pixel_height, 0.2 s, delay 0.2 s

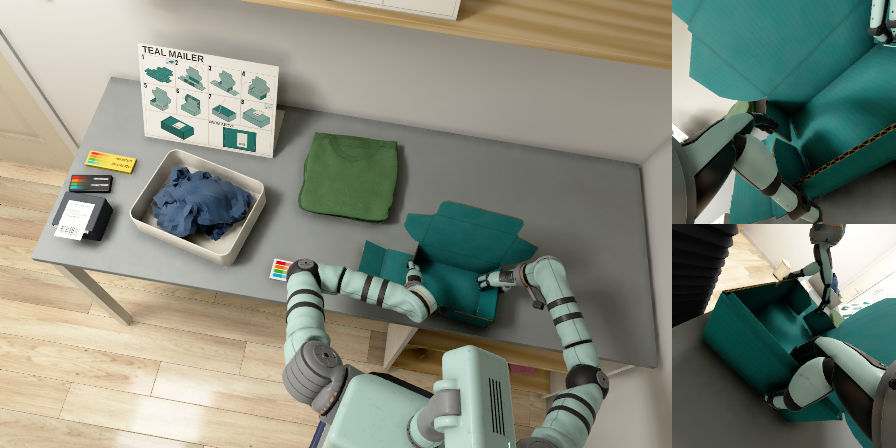R 518 1462 501, 0 100 0, -97 0 24, 29, tips 12 19 105, 17 60 105, 3 60 105. L 284 1441 496, 0 100 3, -8 3 -100, 81, tips 13 19 98, 18 -101 97, 3 -101 98. Base. Camera 1496, 5 90 43, 100 -5 0

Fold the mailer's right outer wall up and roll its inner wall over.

R489289034500500500499t500500499i501499499m500499500 L411285061498503478499t499511492i500491493m501491493 B500500500
